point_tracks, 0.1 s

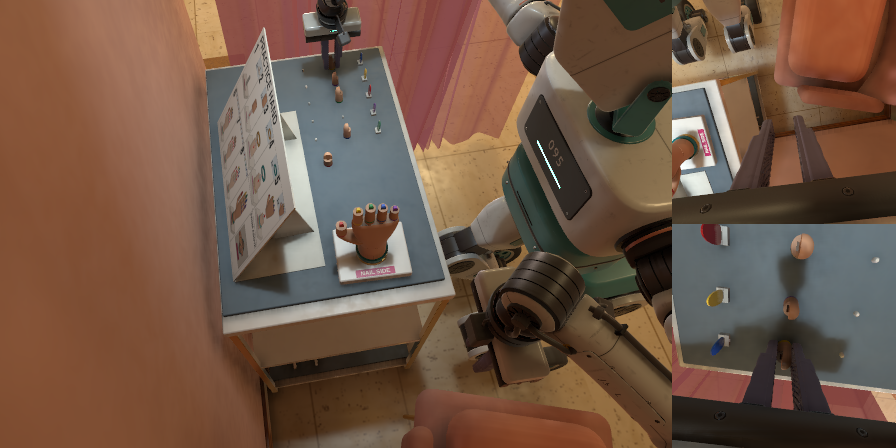R -12 -416 1285, -2 30 95, -99 15 -6, 17. L 205 185 714, 2 46 89, 14 88 -46, 25. Base. Camera 1742, -1 -46 -89
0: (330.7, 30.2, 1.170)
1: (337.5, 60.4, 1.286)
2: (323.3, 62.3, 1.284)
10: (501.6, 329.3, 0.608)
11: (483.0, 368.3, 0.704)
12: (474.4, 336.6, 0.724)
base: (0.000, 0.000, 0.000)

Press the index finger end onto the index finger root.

0: (330.7, 27.7, 1.164)
1: (335.7, 58.6, 1.280)
2: (325.0, 60.0, 1.278)
base: (0.000, 0.000, 0.001)
